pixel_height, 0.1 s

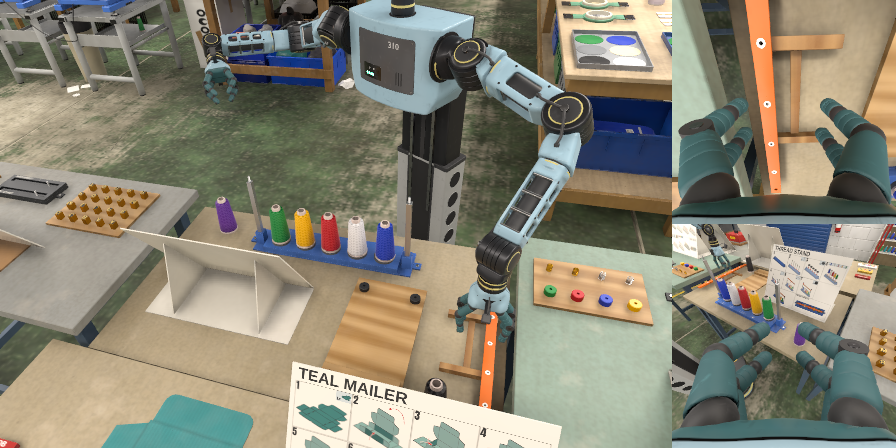R -406 626 1424, 23 40 -89, -97 0 -25, 28, tips 18 -22 131, 19 22 131, -19 22 131, -19 -22 131. L 272 886 675, -2 100 -3, -94 -1 34, 75, tips 19 46 131, 19 -45 131, -19 -46 131, -19 45 131. Base. Camera 968, -4 64 77, 100 7 0

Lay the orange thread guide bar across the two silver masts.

R222094342500500500499i500500500m500501500r500500500 L481329068503496498501t500500500i500500500m500500500r500500500 B500500500
